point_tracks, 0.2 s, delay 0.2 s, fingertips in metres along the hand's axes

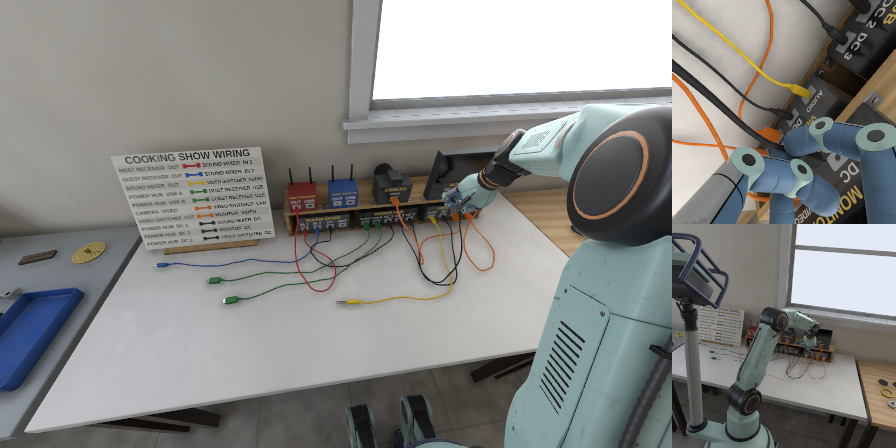R 370 -46 693, -6 40 91, -14 -91 39, 15, tips 0 28 102, 9 4 131, -8 3 130. Base. Head -8 45. Camera 596, 0 -71 -71
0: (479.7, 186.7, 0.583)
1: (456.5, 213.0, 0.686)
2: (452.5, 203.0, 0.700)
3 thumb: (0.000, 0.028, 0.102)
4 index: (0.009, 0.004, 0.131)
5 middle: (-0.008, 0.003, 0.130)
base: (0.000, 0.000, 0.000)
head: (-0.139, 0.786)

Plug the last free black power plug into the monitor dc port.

0: (475.1, 184.4, 0.607)
1: (452.6, 207.9, 0.713)
2: (450.5, 202.3, 0.721)
4 index: (0.003, 0.004, 0.127)
5 middle: (-0.002, 0.001, 0.127)
head: (-0.139, 0.788)
